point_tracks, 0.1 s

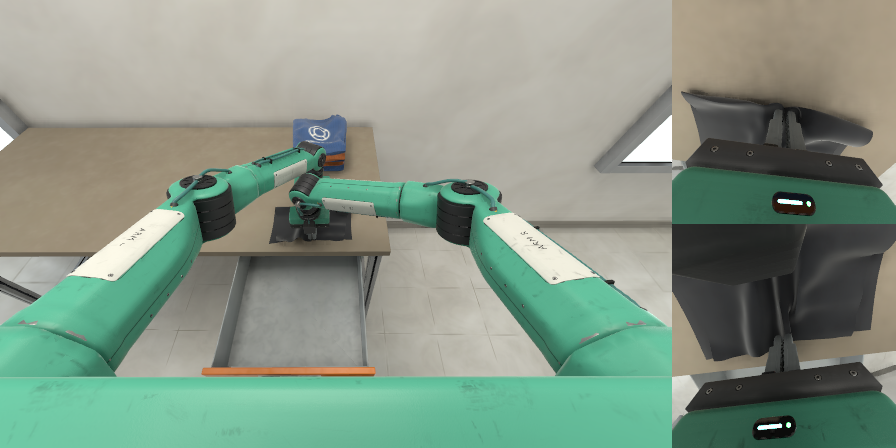R -76 34 855, -1 56 83, 100 -2 2, 2. L -75 -55 927, 0 67 74, 100 -2 2, 7. Base. Head 0 52. Camera 1518, 0 -61 -79
0: (308.3, 211.3, 0.755)
1: (307.6, 233.9, 0.855)
2: (314.6, 233.8, 0.855)
10: (311.1, 179.4, 0.838)
11: (317.1, 206.9, 0.927)
12: (309.4, 207.0, 0.927)
base: (0.000, 0.000, 0.000)
head: (-0.001, 0.907)

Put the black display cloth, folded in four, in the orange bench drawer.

0: (308.6, 211.0, 0.756)
1: (305.5, 233.7, 0.855)
2: (317.2, 233.5, 0.856)
10: (311.0, 179.4, 0.837)
11: (318.6, 206.7, 0.927)
12: (307.8, 206.9, 0.927)
